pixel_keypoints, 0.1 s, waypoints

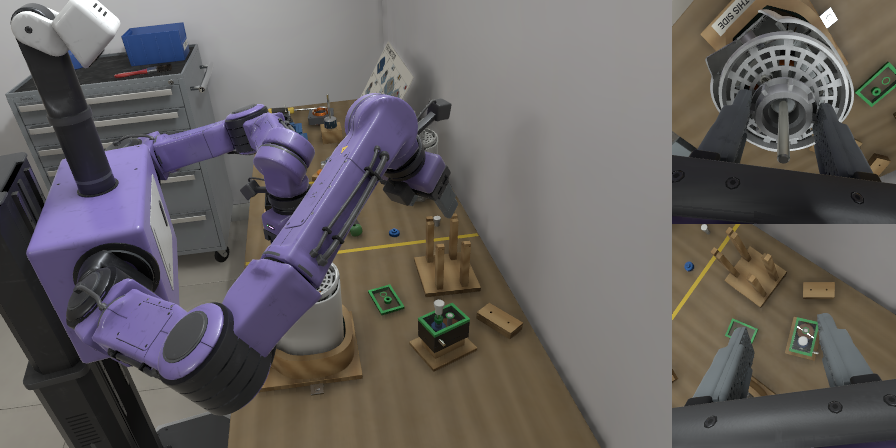R 148 -36 817, 44 41 80, 76 30 -58, 58. L -60 72 904, 9 83 55, 69 -45 56, 56. Base. Camera 763, -9 -83 -55

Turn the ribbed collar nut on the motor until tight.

R567406500572454500615474500 L456474501482551490448572513 B500500500
